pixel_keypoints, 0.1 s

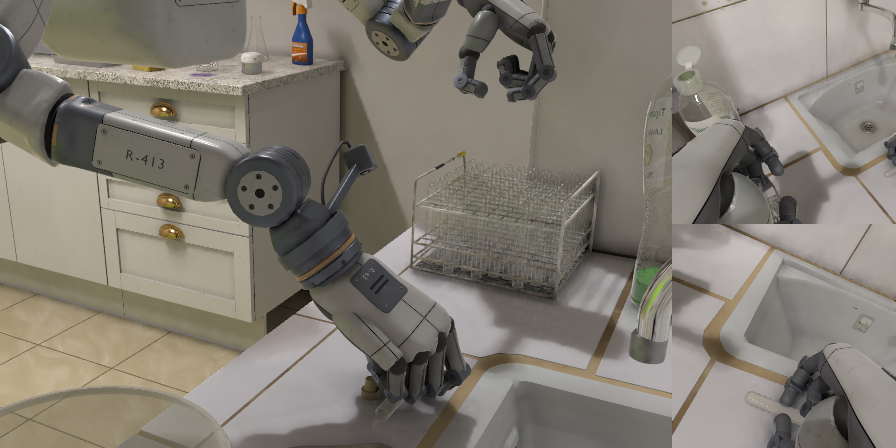R 69 145 673, 14 84 53, 82 20 -53, 1, tips 17 34 106, 19 56 107, 6 44 66, -9 40 59, -21 40 53. L 166 -125 804, -25 97 -3, -82 -20 54, 11, tips 18 -28 106, 17 -65 108, 6 -43 74, -9 -40 66, -21 -39 60. Camera 358, 1 -94 -33

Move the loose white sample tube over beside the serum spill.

R569545508574706505590714509t500502499i499498500m500501499r499501500l500500499 L685156500641316502673322499t500500500i500500501m499500500l500500500
